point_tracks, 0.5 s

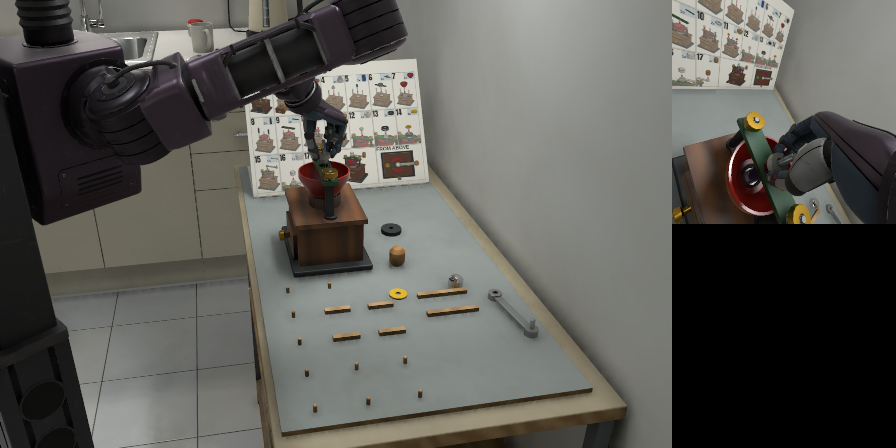R -24 -131 1203, -1 89 46, 75 -30 59, 18, tips 12 24 104, 20 55 105, 5 55 105, -9 35 47, -18 35 43. Base. Camera 656, 0 -89 -46
0: (321.6, 87.1, 1.148)
1: (313.7, 154.1, 1.192)
2: (329.6, 149.2, 1.214)
3: (0.012, 0.024, 0.104)
4: (0.020, 0.055, 0.105)
5: (0.005, 0.055, 0.105)
6: (-0.009, 0.035, 0.047)
7: (-0.018, 0.035, 0.043)
base: (0.000, 0.000, 0.000)

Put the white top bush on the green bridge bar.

0: (321.2, 88.4, 1.149)
1: (316.6, 154.3, 1.197)
2: (326.3, 151.3, 1.211)
3: (0.013, 0.036, 0.101)
4: (0.019, 0.051, 0.104)
5: (0.005, 0.049, 0.103)
6: (-0.009, 0.036, 0.047)
7: (-0.018, 0.034, 0.044)
